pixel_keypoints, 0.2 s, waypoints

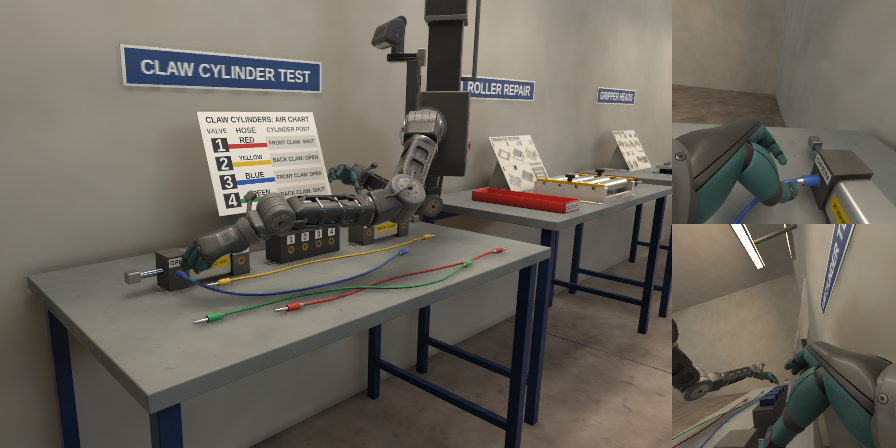R 42 -135 1766, 11 60 -80, -71 -51 -48, 96, tips 15 -12 123, 21 106 124, 4 106 125, -13 107 122. L -318 94 1159, -57 63 53, 64 -6 77, 16, tips 15 -25 124, 15 -69 125, 6 -44 74, -10 -40 66. Base. Camera 413, 1 -98 -21

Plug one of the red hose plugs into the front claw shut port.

R507414500t500500500i500500500m500500500r500500500 L397505493378551495363557487t500501500i500500500m500500500r500500500 B500500500
